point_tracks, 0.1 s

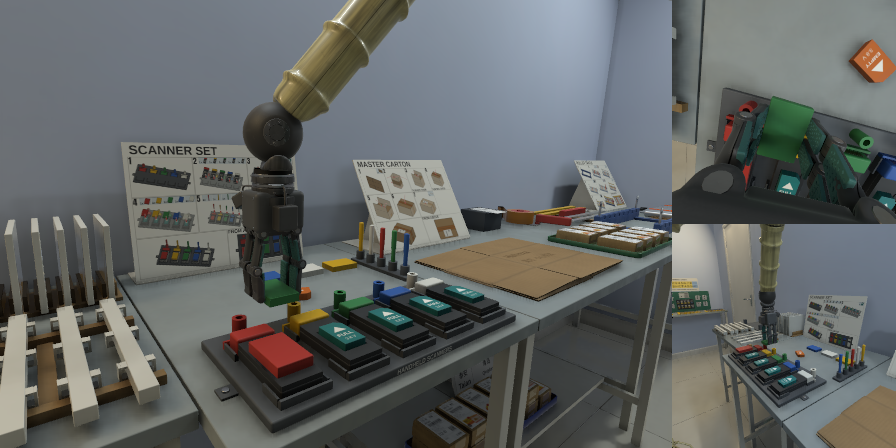R -99 94 618, -3 98 19, 81 -9 58, 49. Base. Camera 297, 2 -98 -19
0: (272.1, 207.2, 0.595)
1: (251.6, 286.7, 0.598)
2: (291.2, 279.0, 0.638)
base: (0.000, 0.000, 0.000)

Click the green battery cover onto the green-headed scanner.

0: (306.7, 207.2, 0.591)
1: (289.0, 287.0, 0.596)
2: (322.1, 279.9, 0.632)
